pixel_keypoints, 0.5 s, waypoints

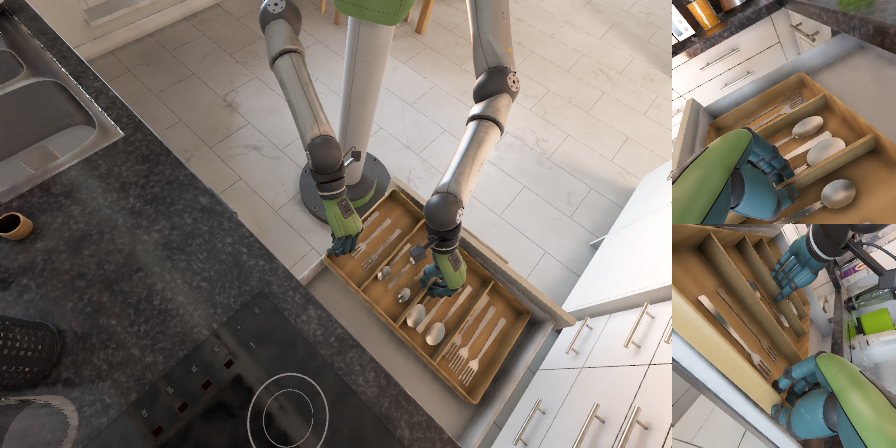R 3 44 761, -30 63 72, 71 65 -26, 0, tips 17 42 124, 29 55 125, 5 58 125, -12 60 121, -28 55 110. L 221 153 760, -28 50 82, -71 -68 18, 5, tips 15 -36 125, 20 -56 125, 3 -56 125, -13 -56 121, -28 -56 110. Camera 801, 6 -44 -90

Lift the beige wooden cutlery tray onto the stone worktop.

R517476498497522498503530498t503532482i490482491m500491496r500496499l500499500 L620565500581579505602608496t501521500i501478500m500479500r500478500l500476500
